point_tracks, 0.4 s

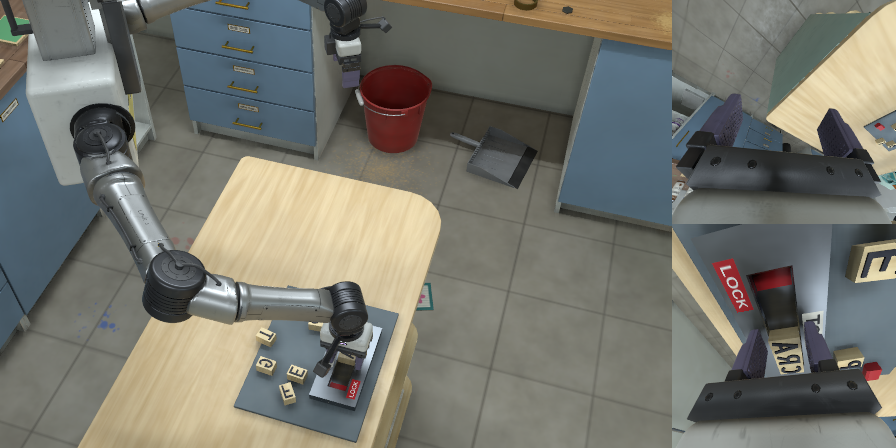R 22 271 1709, 1 66 75, -95 -22 21, 48. L 23 -371 1983, 1 66 75, 21 73 -65, 94. Camera 2368, -1 -66 -75
0: (345.5, 321.5, 1.619)
1: (361.6, 359.0, 1.702)
2: (330.1, 350.6, 1.716)
10: (344.6, 25.3, 1.893)
11: (350.2, 82.3, 1.946)
12: (339.7, 53.1, 2.020)

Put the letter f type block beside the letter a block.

0: (338.9, 318.7, 1.597)
1: (353.4, 357.7, 1.679)
2: (325.0, 347.1, 1.696)
10: (344.7, 25.4, 1.892)
11: (350.2, 82.4, 1.946)
12: (339.8, 53.1, 2.019)
